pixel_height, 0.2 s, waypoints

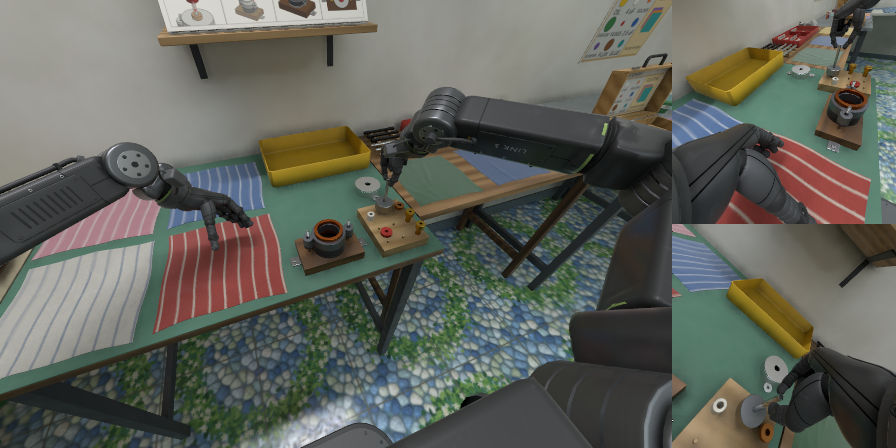R 122 342 488, 0 100 0, -32 0 95, 5, tips 13 25 103, 14 50 104, 5 37 62, -8 34 55, -18 33 49. L -213 383 354, 39 83 -41, -35 -28 -90, 81, tips 13 10 103, 18 -89 104, 3 -90 105, -11 -90 102, -24 -88 86. Base. Head -20 45. Camera 467, 0 71 71, 100 0 0

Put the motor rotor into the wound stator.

R387180119500499500505t499497501i499505501m500500501r500500500l501500500 L232232085501500500500 B500500500 E505496
